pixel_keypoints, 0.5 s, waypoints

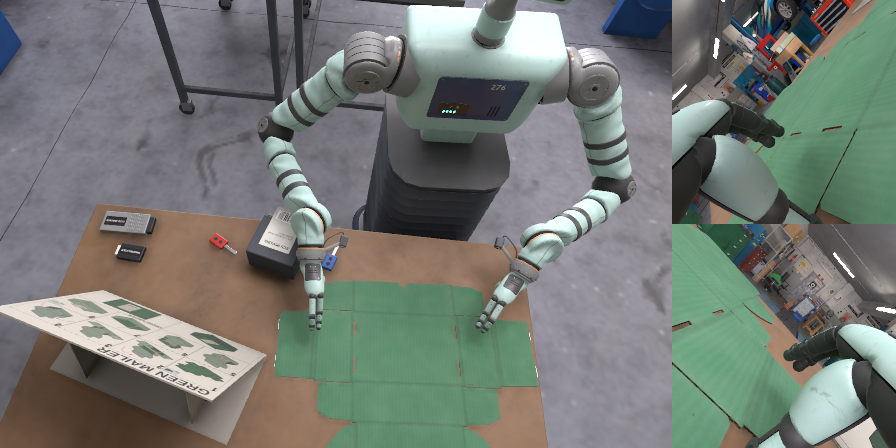R -45 196 1037, -3 84 54, 4 54 -84, 81, tips 12 -11 103, 18 89 104, 3 90 105. L 349 208 1050, -30 76 58, 51 -38 77, 81, tips 12 11 103, 18 -89 104, 3 -90 105. Base. Camera 1023, 4 -51 -86

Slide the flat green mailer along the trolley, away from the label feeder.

R489567505487605505490651506t503499500i500500500m500500500 L670580505649616504637650505t503499500 B500500500
